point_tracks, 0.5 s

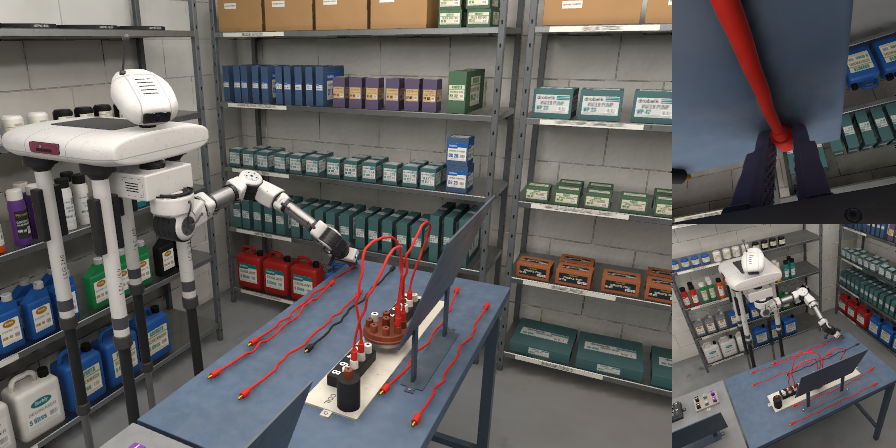R 69 157 2142, 40 47 79, -83 -17 52, 15. Base. Camera 835, -1 -95 -31
0: (340.8, 250.4, 2.047)
1: (356.8, 264.8, 2.132)
2: (349.0, 262.9, 2.151)
base: (0.000, 0.000, 0.000)

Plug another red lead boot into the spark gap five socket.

0: (342.6, 237.1, 2.024)
1: (356.1, 252.6, 2.113)
2: (351.5, 251.7, 2.123)
